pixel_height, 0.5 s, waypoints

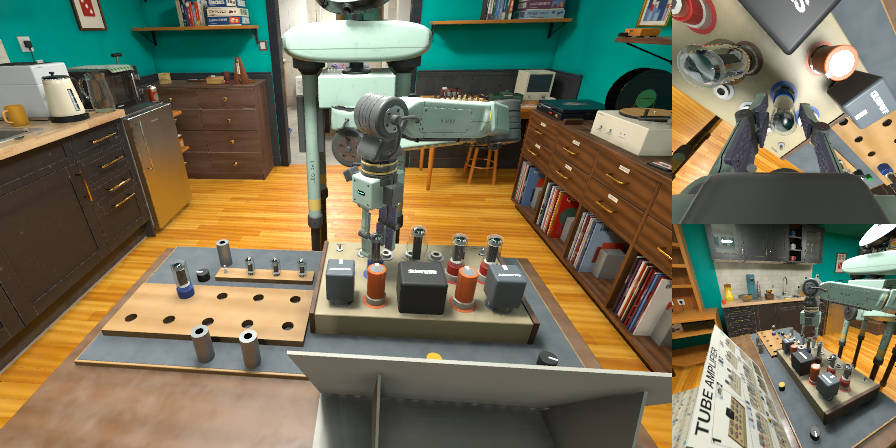R 73 372 597, 1 100 -1, -77 0 -64, 40. Base. Camera 514, -1 48 88, 100 2 0

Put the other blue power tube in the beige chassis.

R376231167500500500500 B500500500
